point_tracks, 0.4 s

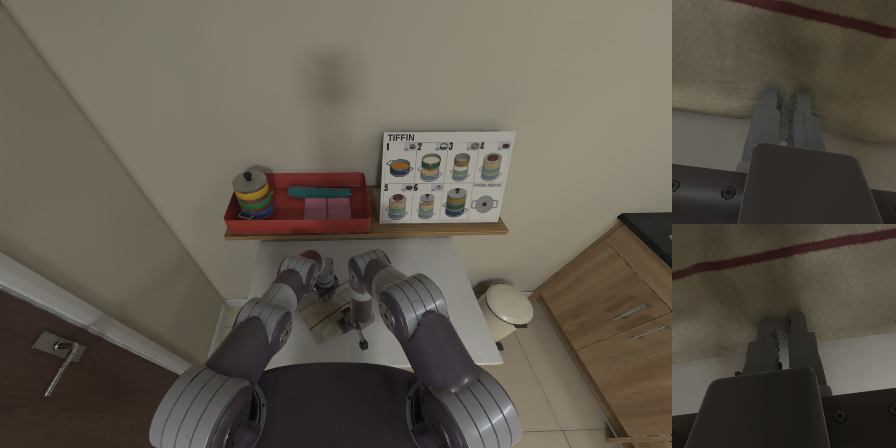R 36 386 986, -20 41 89, 83 -42 38, 12. L -37 309 1059, 3 71 70, -82 42 -39, 12. Base. Head 0 48. Camera 1009, 0 -67 -74
0: (352.1, 318.6, 0.880)
1: (340.7, 323.3, 0.980)
2: (347.4, 318.6, 0.992)
10: (324.4, 280.5, 0.975)
11: (323.0, 298.1, 1.053)
12: (329.4, 294.0, 1.065)
base: (0.000, 0.000, 0.000)
head: (-0.001, 0.838)

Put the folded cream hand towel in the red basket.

0: (352.0, 318.6, 0.882)
1: (341.7, 322.8, 0.984)
2: (346.4, 319.6, 0.992)
10: (324.1, 281.1, 0.976)
11: (323.8, 298.1, 1.056)
12: (328.1, 295.3, 1.065)
